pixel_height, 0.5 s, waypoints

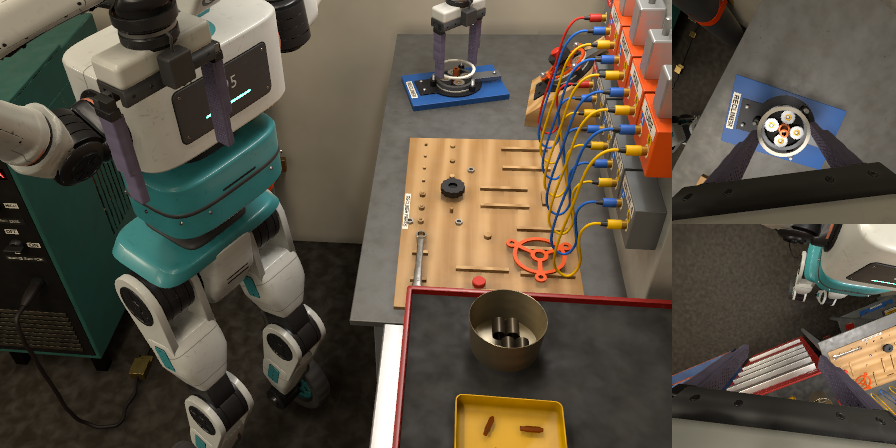R -222 504 698, 0 100 0, 63 0 77, 128. L 236 886 1566, 0 100 -1, 83 1 56, 95. Base. Camera 954, -5 66 75, 100 7 0

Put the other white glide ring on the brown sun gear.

R182161450 L455070053500500500489 B500500500
